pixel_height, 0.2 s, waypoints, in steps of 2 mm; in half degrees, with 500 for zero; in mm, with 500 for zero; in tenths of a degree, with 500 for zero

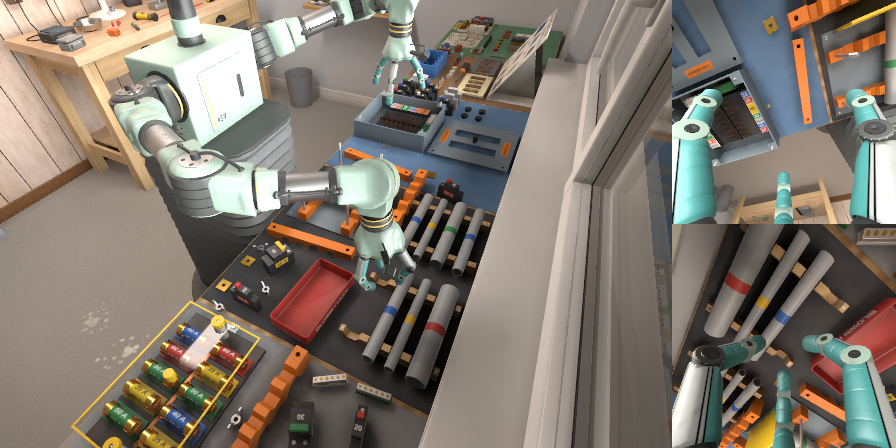R 77 608 459, 13 99 -5, -92 14 38, 48, tips 0 -32 147, 28 16 146, -28 16 146. L 162 482 1059, 0 100 0, -32 0 -95, 142, tips 0 82 147, 71 -41 147, -71 -41 147. Base. Camera 1492, -3 70 71, 100 4 0

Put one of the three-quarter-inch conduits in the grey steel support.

R384294418499512499501t500500500i500500500m500500500 L395087505 B500500500
